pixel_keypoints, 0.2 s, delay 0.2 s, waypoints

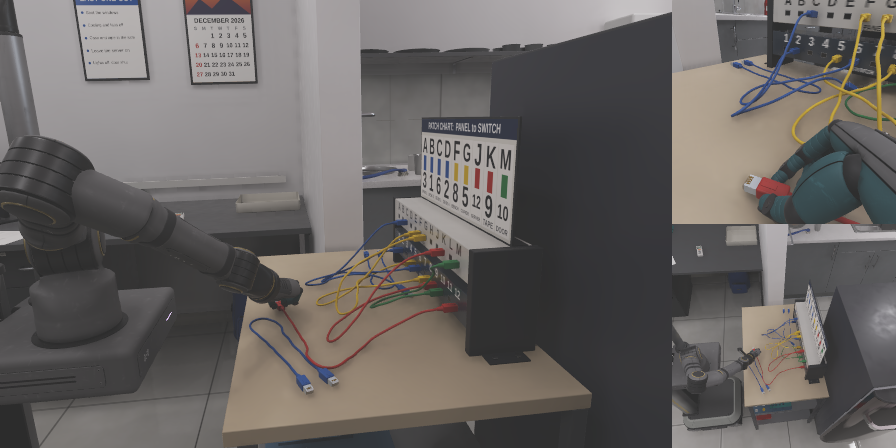R -116 168 940, -23 60 76, 92 -11 37, 4, tips 13 27 104, 13 50 105, 5 37 58. Base. Camera 394, -3 -97 -23

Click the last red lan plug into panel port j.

R468524471462570485471569478t501506499i501493499m500500497 B500500500
